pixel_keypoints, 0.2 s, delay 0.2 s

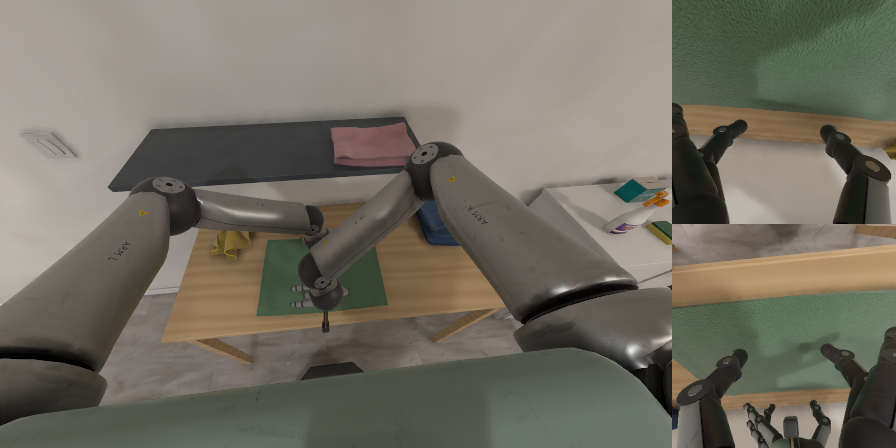R -33 223 716, -5 31 95, -100 7 -7, 83, tips 0 -51 145, 23 103 129, 0 50 147, -23 101 131. L -59 57 846, -4 7 100, -100 8 -4, 83, tips 0 51 145, 23 -103 129, 0 -50 147, -23 -102 129. Base. Head -6 52. Camera 765, 0 -61 -79

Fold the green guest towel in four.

R489603512506602510472606510t500500500i500500500m500500500r500503497 L482521512469524509498521510t500500500i500500500m500500500r500500500 E500499
